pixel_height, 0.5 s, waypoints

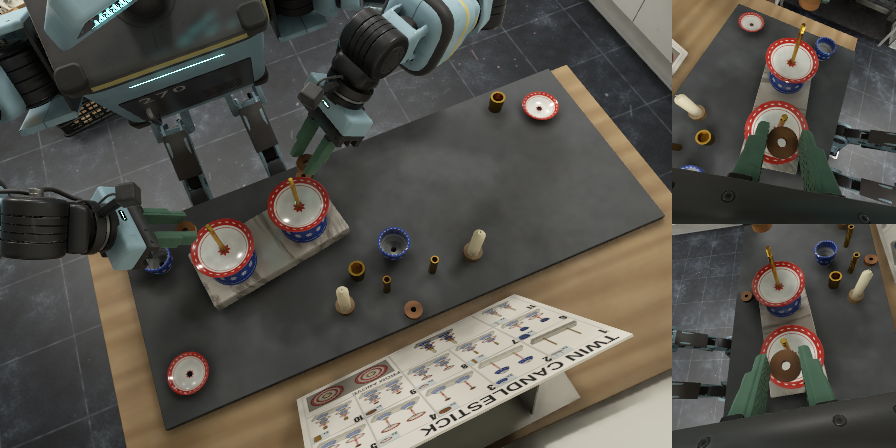R -288 691 338, 54 77 34, 53 0 -85, 30. L -104 690 451, -54 77 -35, -54 0 84, 31. Base. Camera 916, -7 90 44, 100 8 0

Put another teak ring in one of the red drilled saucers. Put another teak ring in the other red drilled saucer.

R200218221500500500470 L287169222500500500469 B500500500
